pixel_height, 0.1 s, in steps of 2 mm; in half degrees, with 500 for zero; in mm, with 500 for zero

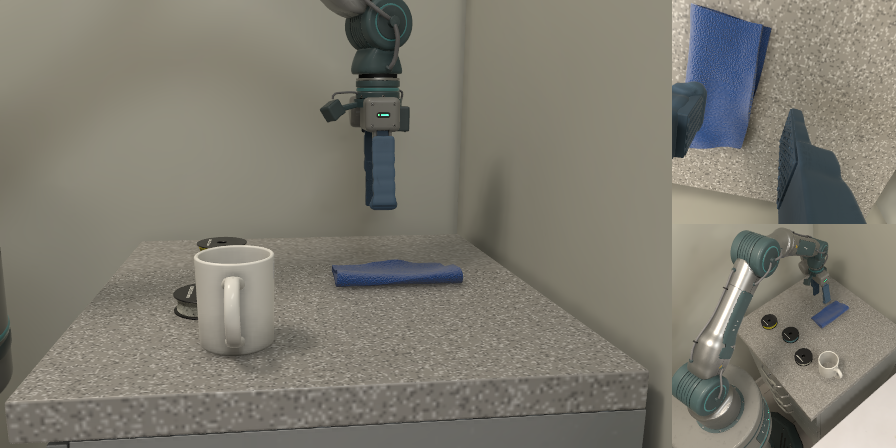R 61 149 919, 1 100 0, -7 0 100, 60. Camera 1122, 0 20 98, 100 0 0

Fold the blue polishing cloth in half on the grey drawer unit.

R373174504505500501500
